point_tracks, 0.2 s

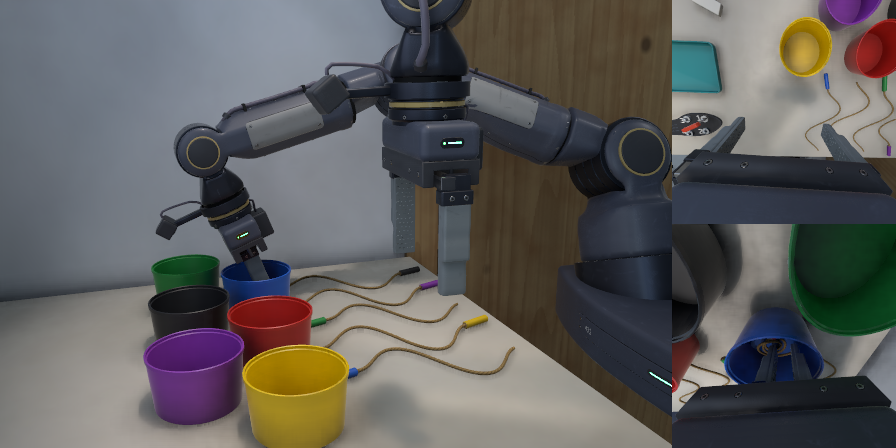R -104 96 859, 35 88 33, -32 -22 92, 19. L 79 30 518, 3 97 24, -20 -23 95, 110. Camera 324, -3 -97 -24
0: (231.0, 216.5, 0.820)
1: (267.1, 292.9, 0.841)
2: (261.7, 284.4, 0.877)
10: (425.5, 119.0, 0.489)
11: (401.4, 237.8, 0.579)
12: (453.1, 280.4, 0.456)

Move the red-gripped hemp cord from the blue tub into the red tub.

0: (232.1, 221.8, 0.822)
1: (267.9, 298.0, 0.843)
2: (262.5, 289.3, 0.879)
10: (425.5, 119.0, 0.489)
11: (401.3, 237.7, 0.580)
12: (452.9, 280.3, 0.456)
